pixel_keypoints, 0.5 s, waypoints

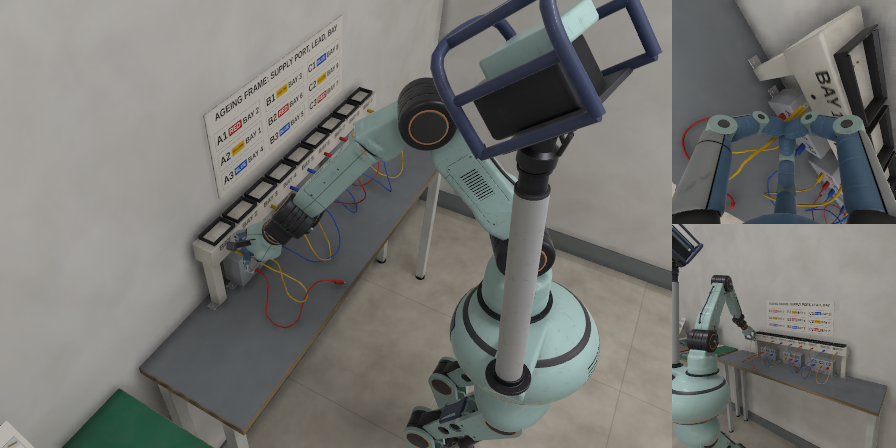R -217 77 1373, -52 37 77, 8 -87 48, 0, tips 0 -7 133, 6 5 130, -7 8 134. Base. Camera 1178, 0 -72 -69

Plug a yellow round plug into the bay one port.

R431520500409550501411542499t500511492i491493493m514488487 B500500500
